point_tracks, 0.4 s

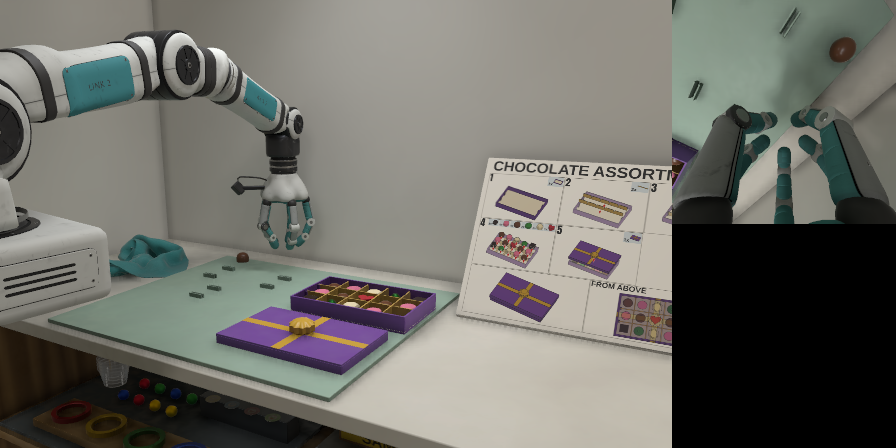R -111 35 1384, 1 98 22, 73 -15 66, 38, tips 0 -27 147, 26 -9 147, 16 22 147, -16 22 147, -25 -8 147. Base. Camera 401, -1 -98 -21
0: (282.9, 184.8, 1.358)
1: (273.6, 241.5, 1.364)
2: (294.5, 237.0, 1.403)
3: (0.000, -0.027, 0.147)
4: (0.026, -0.009, 0.147)
5: (0.016, 0.022, 0.147)
6: (-0.016, 0.022, 0.147)
7: (-0.025, -0.008, 0.147)
base: (0.000, 0.000, 0.000)

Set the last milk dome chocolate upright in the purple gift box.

0: (280.9, 184.9, 1.361)
1: (271.8, 241.6, 1.367)
2: (292.7, 237.0, 1.406)
3: (0.000, -0.027, 0.146)
base: (-0.014, 0.079, -0.003)
